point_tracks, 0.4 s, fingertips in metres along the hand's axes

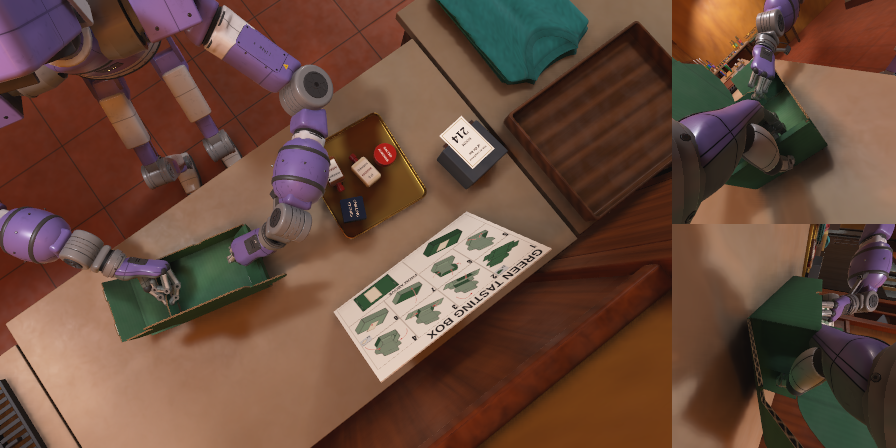R -394 179 1117, 37 87 33, 91 -41 5, 0, tips 14 39 123, 23 50 125, 6 50 124, -10 43 55. L -202 61 1139, -3 20 98, 92 -37 11, 29, tips 15 -33 124, 23 -77 125, 6 -77 125, -11 -43 58. Base. Camera 1179, 0 -15 -99
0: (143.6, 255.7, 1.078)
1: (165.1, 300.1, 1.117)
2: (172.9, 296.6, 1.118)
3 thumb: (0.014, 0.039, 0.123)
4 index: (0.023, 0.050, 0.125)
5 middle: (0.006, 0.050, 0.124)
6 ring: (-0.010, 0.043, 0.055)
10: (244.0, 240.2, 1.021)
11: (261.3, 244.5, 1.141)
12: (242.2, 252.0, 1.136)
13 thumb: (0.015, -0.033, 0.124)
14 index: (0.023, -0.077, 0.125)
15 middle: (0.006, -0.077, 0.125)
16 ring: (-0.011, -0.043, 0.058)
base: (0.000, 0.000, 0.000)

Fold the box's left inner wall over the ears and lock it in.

0: (145.1, 256.2, 1.091)
1: (165.8, 300.6, 1.128)
2: (173.8, 297.0, 1.129)
3 thumb: (0.022, 0.079, 0.098)
4 index: (0.017, 0.029, 0.114)
5 middle: (0.004, 0.032, 0.112)
10: (247.7, 241.1, 1.037)
11: (260.2, 245.1, 1.157)
12: (248.2, 250.0, 1.153)
13 thumb: (0.017, -0.053, 0.117)
14 index: (0.023, -0.072, 0.124)
15 middle: (0.006, -0.073, 0.124)
16 ring: (-0.010, -0.041, 0.060)
